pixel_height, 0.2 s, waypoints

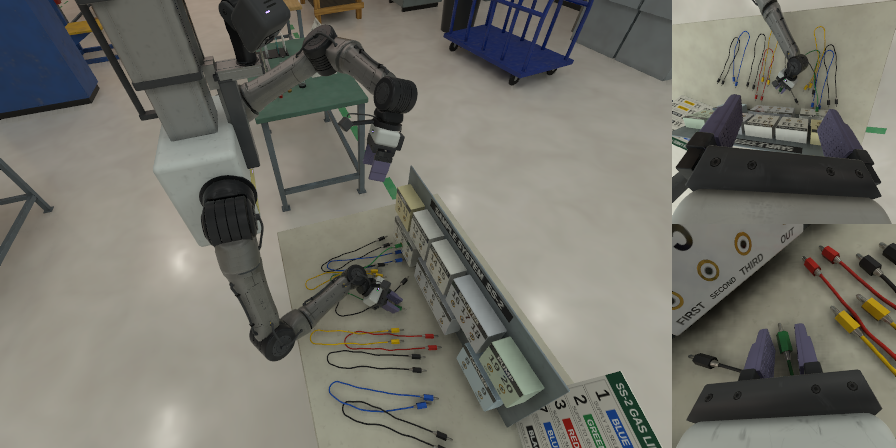R 138 1009 524, 80 47 -37, -41 0 -91, 28. L 62 509 641, -27 92 -29, -8 28 96, 94. Base. Camera 1033, -5 74 67, 100 6 0

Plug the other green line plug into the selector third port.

R394304023 L373166524 B500500500
